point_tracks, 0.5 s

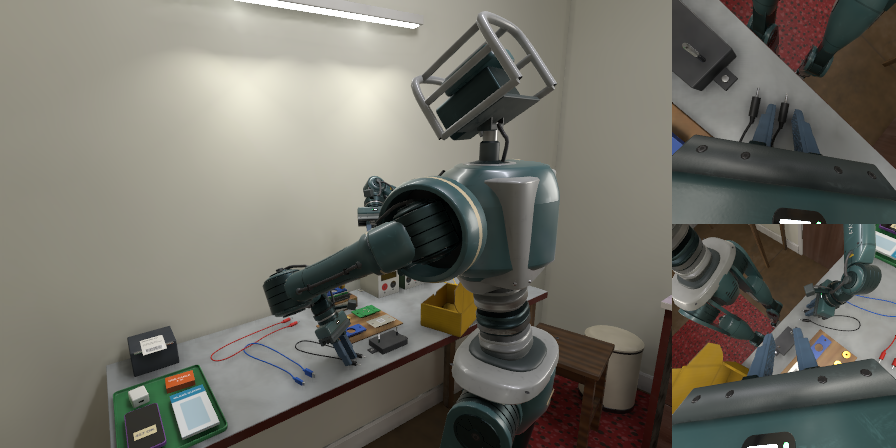R 124 60 1140, -2 87 -49, -100 3 9, 27. L 38 379 1051, 48 88 -3, -45 22 -87, 24. Base. Camera 629, -4 -97 -23
0: (374.0, 209.1, 1.199)
1: (383.0, 242.3, 1.138)
2: (367.7, 242.7, 1.142)
10: (328.1, 319.4, 1.054)
11: (345.2, 361.1, 1.032)
12: (351.7, 352.7, 1.070)
base: (0.000, 0.000, 0.000)

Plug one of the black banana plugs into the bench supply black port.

10: (328.2, 321.0, 1.055)
11: (345.2, 362.6, 1.033)
12: (351.7, 354.3, 1.071)
